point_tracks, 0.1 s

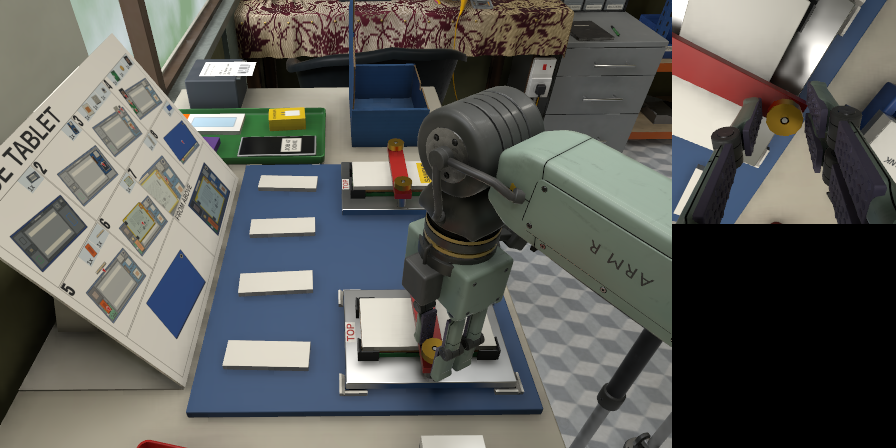R 109 127 527, 1 77 64, 48 56 -68, 34. Camera 1333, -1 -77 -64
0: (453.9, 261.3, 0.450)
1: (422.1, 324.9, 0.545)
2: (453.7, 361.8, 0.508)

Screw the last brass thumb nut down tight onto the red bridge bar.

0: (452.2, 260.7, 0.451)
1: (412.1, 331.0, 0.538)
2: (460.0, 352.6, 0.517)
